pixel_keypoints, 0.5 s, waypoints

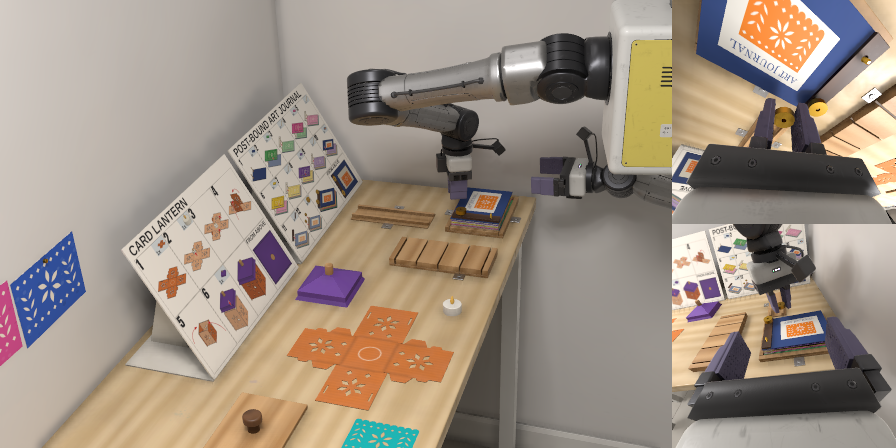R 464 -110 2220, -93 -7 37, 36 -47 81, 94. L 284 -78 2297, 6 88 48, 4 48 -88, 23. Base. Camera 1937, -6 -88 -47

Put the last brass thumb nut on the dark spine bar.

R756430500 L651389472653464477649458469 B500500500
